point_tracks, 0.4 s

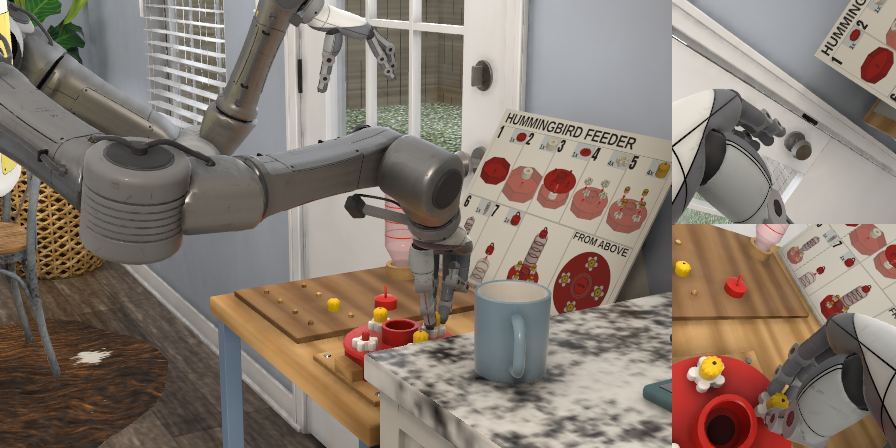R 127 117 1303, 1 97 25, 37 -23 90, 10, tips 16 37 134, 26 63 135, 7 63 135, -11 47 60. L 36 -255 1774, 13 84 52, -96 23 -13, 104, tips 9 10 133, 25 -112 135, 6 -113 135, -11 -113 131. Base. Camera 508, -1 -97 -25
0: (434.2, 223.7, 1.273)
1: (429.1, 316.8, 1.290)
2: (435.6, 309.6, 1.317)
3: (0.016, 0.037, 0.134)
4: (0.026, 0.063, 0.135)
5: (0.007, 0.063, 0.135)
6: (-0.011, 0.047, 0.060)
10: (346.8, 14.5, 1.711)
11: (321.5, 86.4, 1.766)
12: (388.9, 71.5, 1.781)
13: (0.009, 0.010, 0.133)
14: (0.025, -0.112, 0.135)
15: (0.006, -0.113, 0.135)
16: (-0.011, -0.113, 0.131)
base: (0.000, 0.000, 0.000)

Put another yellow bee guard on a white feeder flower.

0: (434.2, 223.8, 1.273)
1: (428.8, 317.2, 1.289)
2: (435.9, 309.4, 1.318)
3: (0.016, 0.036, 0.134)
4: (0.026, 0.064, 0.135)
5: (0.007, 0.064, 0.135)
10: (347.0, 14.6, 1.711)
11: (321.7, 86.5, 1.766)
12: (389.0, 71.7, 1.781)
